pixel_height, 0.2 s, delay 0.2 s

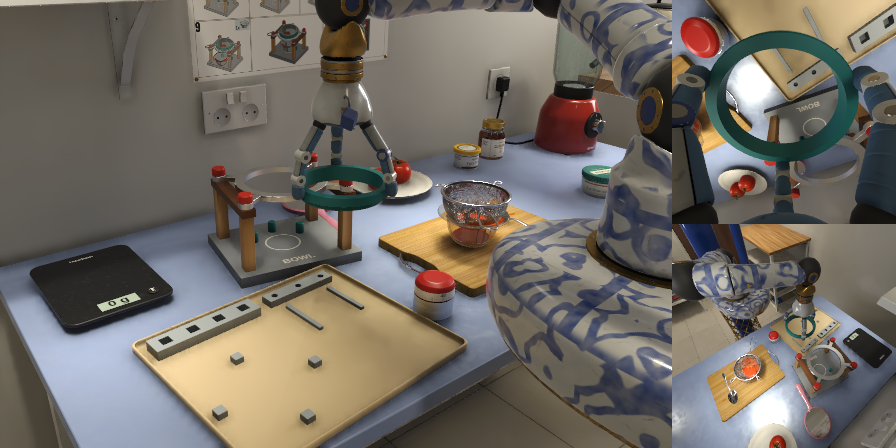R 11 322 866, 1 100 -1, -91 1 41, 138, tips 0 -80 147, 66 36 147, -66 36 147. Base. Camera 526, 1 42 91, 100 -1 0

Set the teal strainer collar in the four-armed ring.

R307159201500512501485t500513503i476488504m525489504 B500500500
